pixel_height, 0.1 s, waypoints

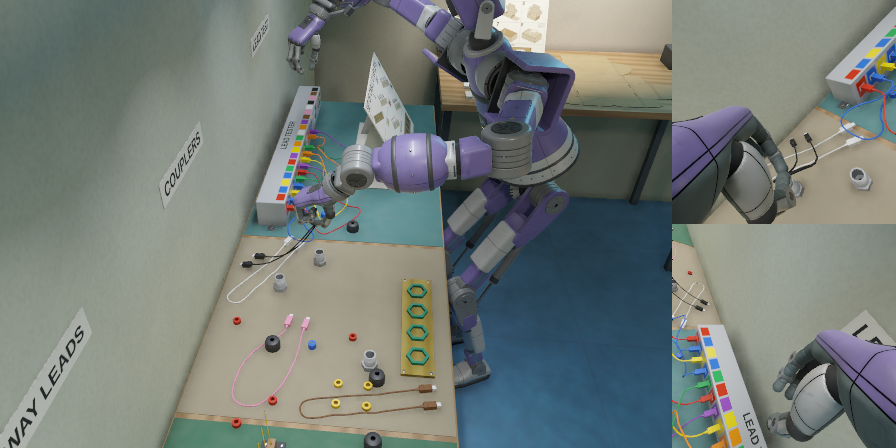R -90 635 1576, -1 100 0, -82 -1 -57, 23, tips 15 27 125, 24 66 125, 6 66 125, -10 40 66. L -54 794 1035, -2 100 1, 92 2 -39, 0, tips 18 -40 107, 19 -52 109, 6 -44 65, -10 -42 58. Base. Camera 966, 0 60 80, 100 1 0

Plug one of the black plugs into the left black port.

R305066331500502500501t500500500i500499500m500501500r500500500 L294198237500500501500t500494497i501505496m500500500r500500500 B500500500
